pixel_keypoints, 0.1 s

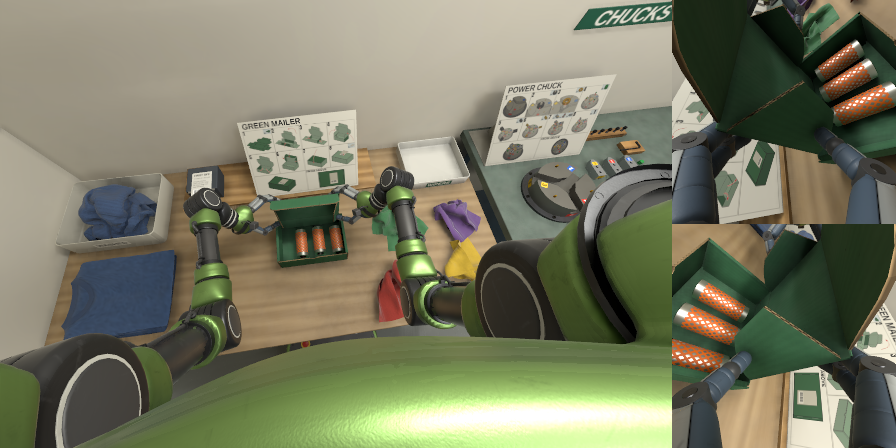R 3 -64 927, -84 -2 54, -23 -89 -40, 71, tips 0 -45 146, 12 42 147, -12 43 146. L -205 -38 915, 74 -23 63, -5 92 39, 68, tips 0 43 145, 12 -43 147, -12 -43 147. Base. Camera 1784, 0 -42 -91

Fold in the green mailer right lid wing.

R533494505504499511498466478t500500500i500500500m500500500 L408517504440509503439481486t500499500i500500500m500500500 B500500500
